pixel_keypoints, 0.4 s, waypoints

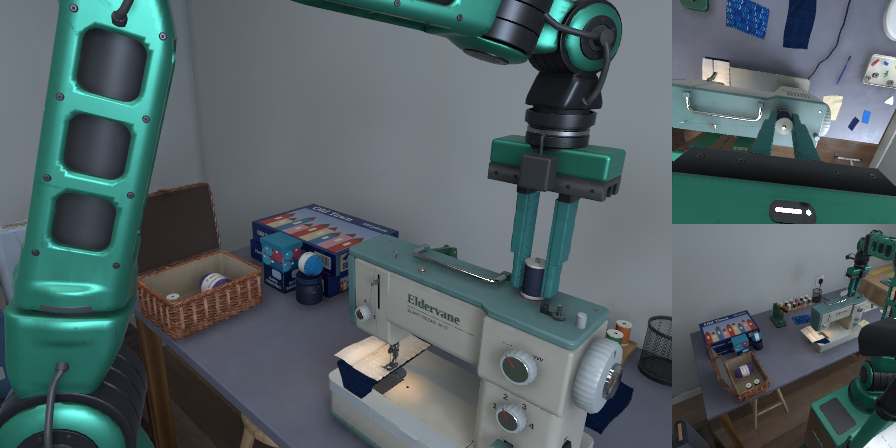R 240 68 594, 0 94 34, 69 25 -68, 27. Camera 574, 0 -94 -34

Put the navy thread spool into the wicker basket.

R714406485684547481714561491
